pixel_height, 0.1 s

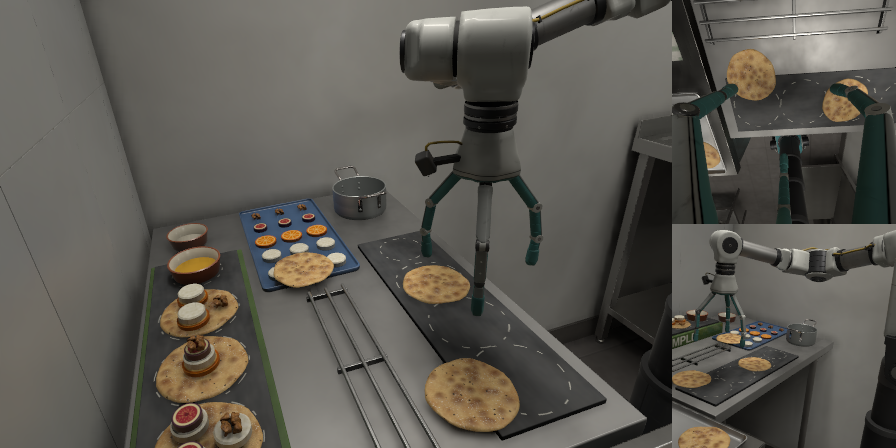R 173 349 520, 1 100 0, 27 -1 96, 154, tips 0 -83 200, 72 41 200, -72 41 200. Base. Camera 499, -3 45 89, 100 7 0

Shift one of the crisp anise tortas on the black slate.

R475316109499502501487t500504501i494497501m506497501 B500500500
